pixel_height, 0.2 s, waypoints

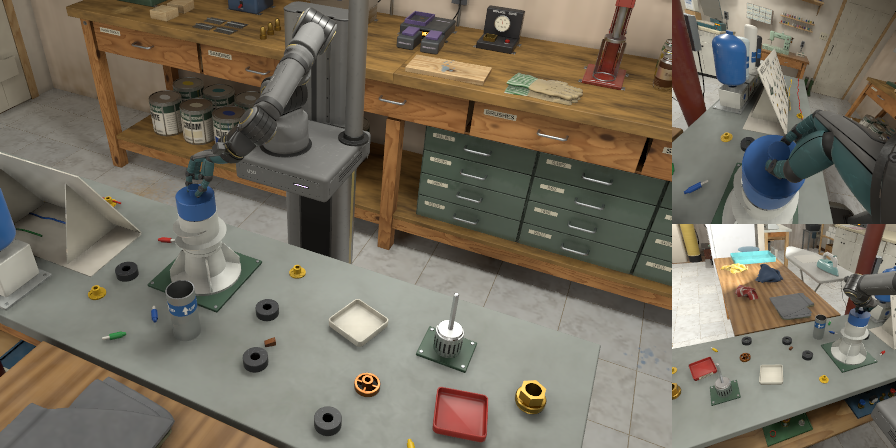R -302 765 1153, -34 86 -38, -73 0 68, 10, tips 14 23 104, 14 52 105, 5 38 53. Base. Camera 1014, 1 60 80, 100 -2 0

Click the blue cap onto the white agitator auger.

R194193236501500500490t501512497i501488496 B500500500
